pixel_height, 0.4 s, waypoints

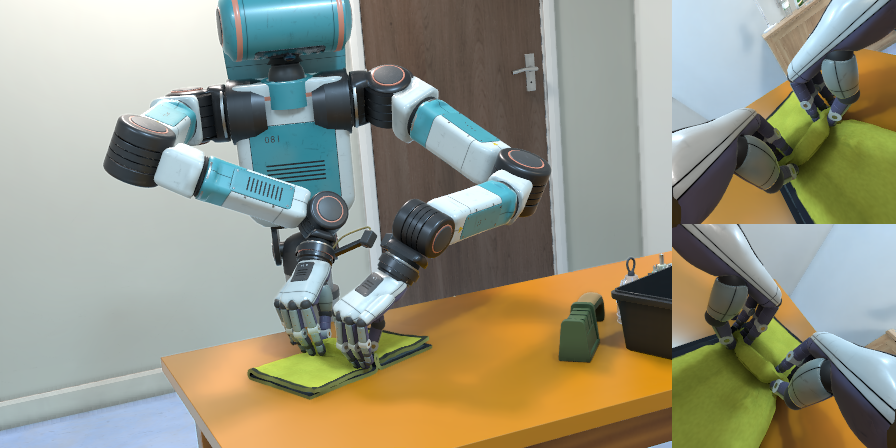R -75 486 1460, 9 99 -10, -51 -4 -86, 0, tips 20 41 122, 26 59 122, 4 53 125, -13 48 120, -28 50 106. L -15 486 1393, -9 99 10, 89 4 45, 6, tips 16 -32 123, 22 -53 120, 4 -53 124, -12 -48 120, -28 -50 106. Camera 507, -2 20 98, 100 10 0

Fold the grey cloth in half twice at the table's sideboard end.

R318343022501500500500t502540474i493478491m501482491l500501501 L357354022500500500494t500496499i499497501m500502499r500500500l500500500
